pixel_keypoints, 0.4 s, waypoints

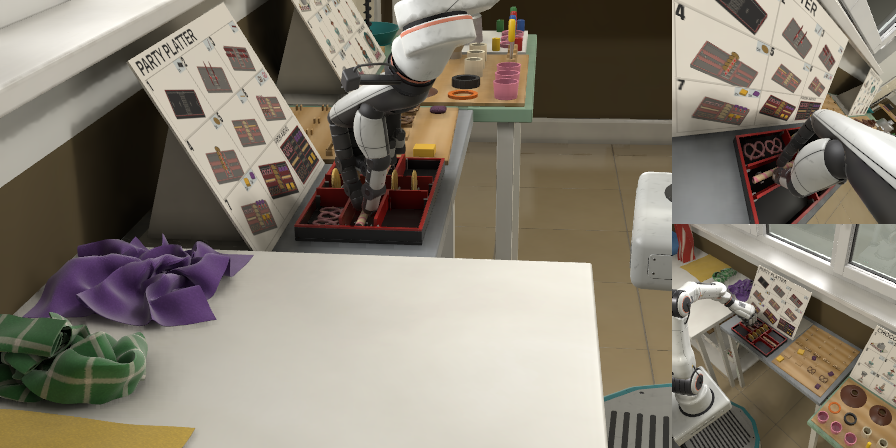R 39 -34 1486, 4 93 36, -53 -29 80, 0, tips 21 54 177, 23 79 178, 9 61 106, -14 57 94, -30 56 85. Base. Camera 1266, -4 -93 -35

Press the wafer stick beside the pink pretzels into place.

R525332499t500500500i500501500m500500500r500500500l500500499
